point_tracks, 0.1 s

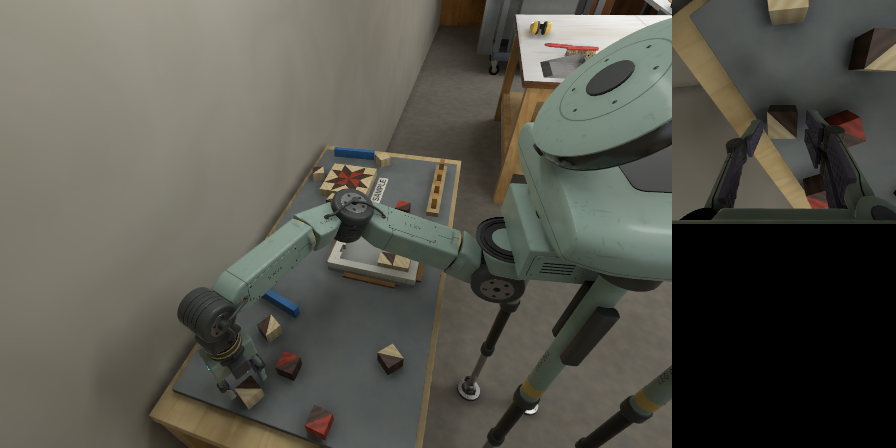R -192 326 733, 6 73 68, 73 -50 47, 54. Base. Camera 1647, -7 -73 -68
0: (227.5, 351.0, 0.652)
1: (227.6, 391.8, 0.715)
2: (257.9, 366.7, 0.750)
base: (0.000, 0.000, 0.000)

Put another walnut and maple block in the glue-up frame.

0: (228.3, 355.2, 0.657)
1: (228.3, 395.3, 0.721)
2: (258.4, 370.3, 0.756)
